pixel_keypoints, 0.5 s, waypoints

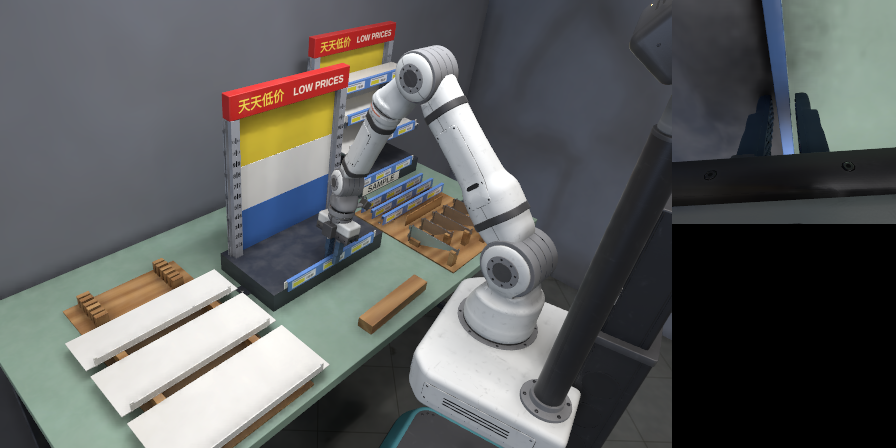R -11 89 1410, -18 86 47, 72 44 -54, 18. Base. Camera 937, 8 -82 -57

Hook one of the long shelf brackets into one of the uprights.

R503490500489542502502555498 B500500500
